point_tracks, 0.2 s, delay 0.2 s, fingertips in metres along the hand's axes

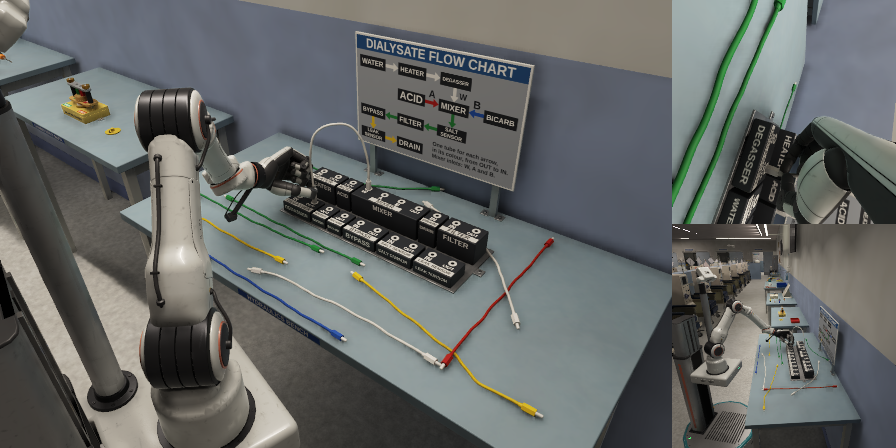R -48 -88 1465, 90 32 29, -7 -55 83, 0, tips 18 56 152, 26 75 157, 9 63 94, -14 59 84, -31 58 76. Base. Camera 836, -5 -82 -57
0: (275.7, 175.1, 1.430)
1: (317.4, 192.3, 1.457)
2: (317.0, 188.6, 1.474)
3 thumb: (0.018, 0.056, 0.152)
4 index: (0.026, 0.075, 0.157)
5 middle: (0.009, 0.063, 0.094)
6 ring: (-0.014, 0.059, 0.084)
7 little: (-0.031, 0.058, 0.076)
base: (0.000, 0.000, 0.000)

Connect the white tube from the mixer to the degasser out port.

0: (276.6, 174.2, 1.427)
1: (318.5, 191.3, 1.452)
2: (318.2, 187.7, 1.469)
3 thumb: (0.025, 0.061, 0.152)
4 index: (0.027, 0.068, 0.153)
5 middle: (0.009, 0.063, 0.097)
6 ring: (-0.014, 0.058, 0.087)
7 little: (-0.029, 0.057, 0.078)
